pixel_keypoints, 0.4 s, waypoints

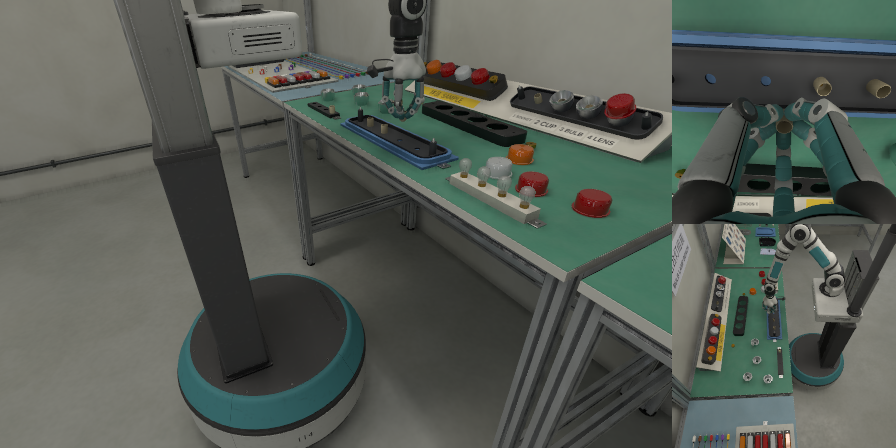R 180 -297 998, 6 84 54, 42 -51 75, 14, tips 0 -15 146, 14 -5 146, 9 12 145, -9 12 145, -14 -5 145. Base. Camera 1167, -6 -84 -53

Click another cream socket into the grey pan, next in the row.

R565276477562350484565346473t500506497i490503495m495493495r507493496l508503495 B500500500
